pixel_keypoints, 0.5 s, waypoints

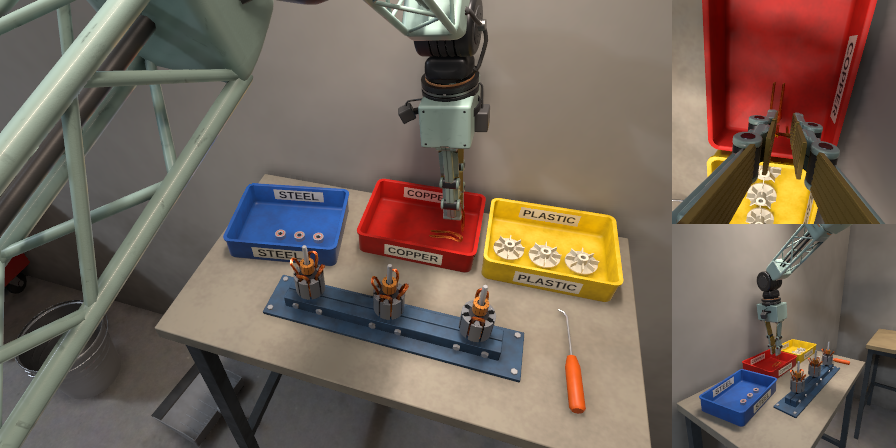R 226 -37 912, 18 75 64, 33 -66 68, 18. Base. Camera 701, -6 -72 -69

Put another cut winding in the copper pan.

R612400513614481521615470507 B500499500
